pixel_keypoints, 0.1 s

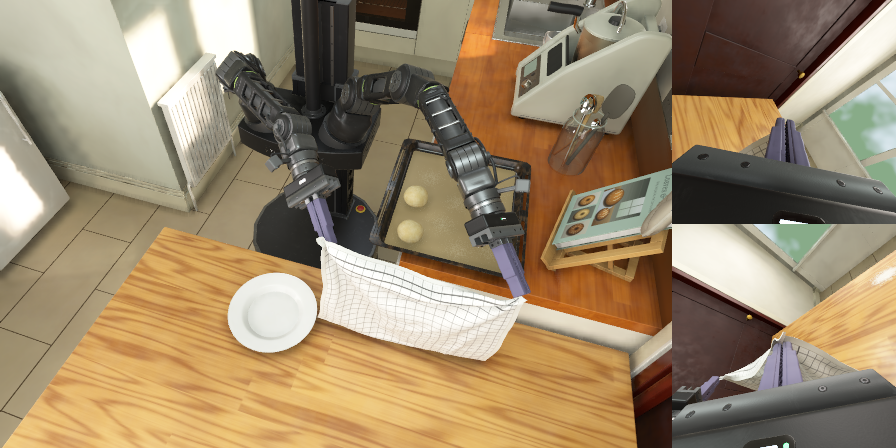R -16 31 917, 30 91 -29, -75 42 51, 1. L 334 119 828, 29 92 -28, -78 5 -63, 2. Camera 1112, 0 -64 -77

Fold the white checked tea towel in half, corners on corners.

R471461509490538507485542503 L651525511674616504683612508
